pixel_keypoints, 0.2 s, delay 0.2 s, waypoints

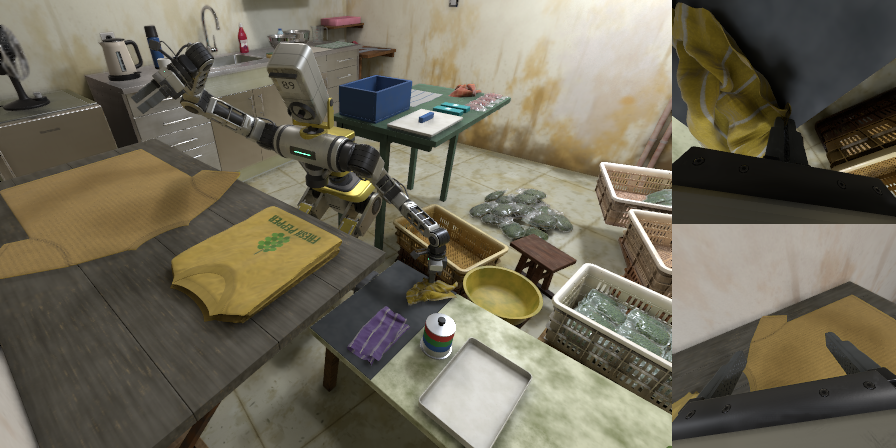R -540 -334 956, -74 66 -12, -54 -47 69, 110. L 387 224 1408, 2 83 56, 16 -55 82, 3. Base. Camera 1003, -2 -83 -56

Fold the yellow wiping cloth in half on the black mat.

R339279500 L598547503593576507594585500 B500500500
